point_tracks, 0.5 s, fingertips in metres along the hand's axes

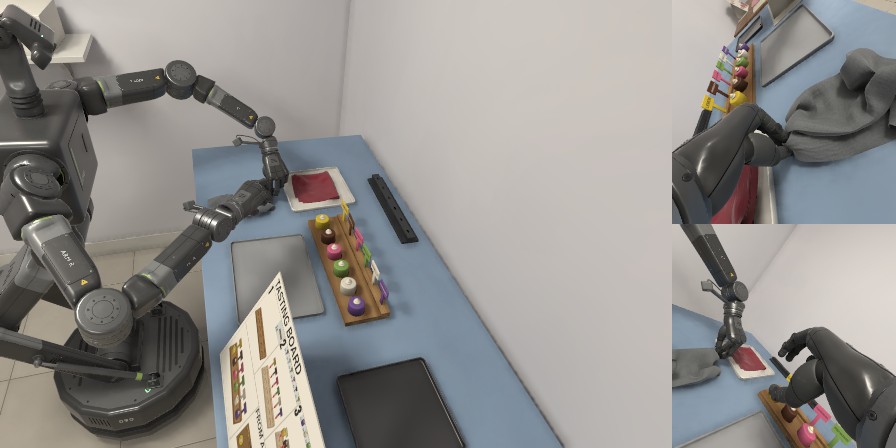R -216 -66 1224, 26 17 95, 39 -92 6, 46, tips 15 17 124, 24 77 125, 6 78 125, -10 40 66, -21 39 59. L -223 -110 1510, -6 77 63, -42 -59 69, 0, tips 14 -40 125, 24 -48 125, 6 -49 126, -10 -41 57, -22 -42 51. Base. Camera 1770, 7 -75 -66
0: (238.8, 189.4, 1.110)
1: (254.1, 210.4, 1.222)
2: (263.3, 189.2, 1.226)
3 thumb: (0.015, 0.017, 0.124)
4 index: (0.024, 0.077, 0.125)
5 middle: (0.006, 0.078, 0.125)
6 ring: (-0.010, 0.040, 0.066)
7 little: (-0.021, 0.039, 0.059)
10: (269.9, 161.9, 1.434)
11: (270.3, 190.0, 1.517)
12: (272.1, 193.1, 1.503)
13 thumb: (0.014, -0.040, 0.125)
14 index: (0.024, -0.048, 0.125)
15 middle: (0.006, -0.049, 0.126)
16 ring: (-0.010, -0.041, 0.057)
17 little: (-0.022, -0.042, 0.051)
base: (0.000, 0.000, 0.000)

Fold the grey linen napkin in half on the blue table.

0: (238.6, 189.3, 1.110)
1: (254.0, 210.3, 1.222)
2: (263.2, 189.1, 1.226)
6 ring: (-0.010, 0.040, 0.065)
10: (268.2, 154.4, 1.414)
11: (268.7, 183.3, 1.496)
12: (270.5, 186.4, 1.483)
13 thumb: (0.020, -0.078, 0.105)
14 index: (0.017, -0.030, 0.116)
15 middle: (0.004, -0.032, 0.115)
16 ring: (-0.010, -0.043, 0.056)
17 little: (-0.021, -0.041, 0.051)
